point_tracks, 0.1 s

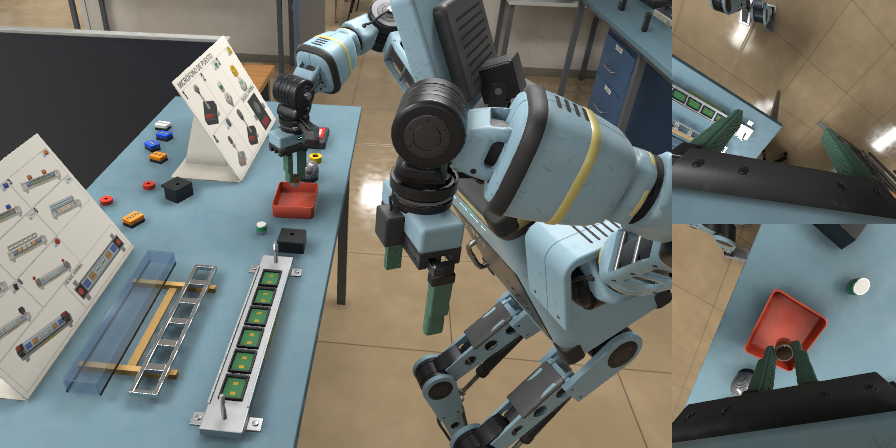R -98 -117 1382, -2 83 55, -78 33 -53, 24. L 88 76 673, -2 84 55, 28 53 -80, 110. Base. Camera 1604, 1 -84 -55
0: (293.3, 127.7, 1.316)
1: (301.6, 171.5, 1.394)
2: (286.7, 176.7, 1.370)
10: (420.6, 199.6, 0.608)
11: (434.3, 325.5, 0.621)
12: (390.5, 256.2, 0.725)
base: (0.000, 0.000, 0.000)

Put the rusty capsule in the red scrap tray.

0: (293.5, 133.4, 1.319)
1: (299.9, 177.6, 1.393)
2: (288.4, 181.6, 1.375)
10: (420.8, 199.2, 0.608)
11: (434.4, 325.1, 0.621)
12: (390.7, 255.8, 0.726)
